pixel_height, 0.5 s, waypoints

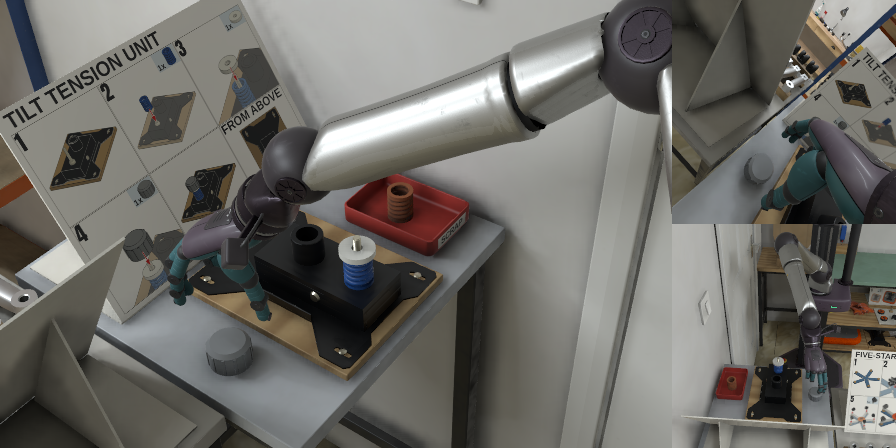R -174 721 738, 1 100 0, -93 1 37, 89, tips 15 -5 125, 24 99 125, 6 99 125, -10 40 66, -21 39 60. Camera 819, -4 64 77, 100 6 0

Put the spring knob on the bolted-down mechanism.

R222321064500498501501t500500500i500499500m500500501r500500500l500500500
